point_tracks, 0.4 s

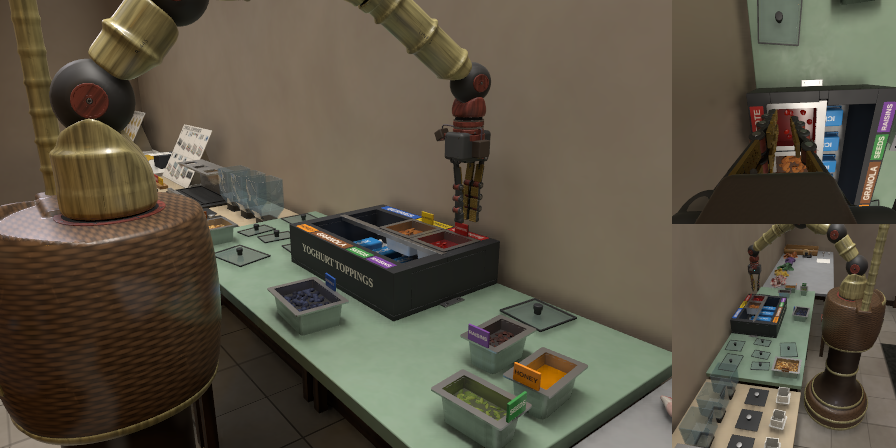R 285 -25 1134, 3 96 28, -83 18 -53, 20. Base. Camera 491, -3 -96 -29
0: (466.0, 157.8, 1.100)
1: (469.8, 210.2, 1.145)
2: (457.3, 213.3, 1.124)
base: (0.000, 0.000, 0.000)

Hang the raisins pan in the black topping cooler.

0: (471.1, 167.6, 0.996)
1: (474.9, 224.7, 1.041)
2: (461.5, 228.5, 1.019)
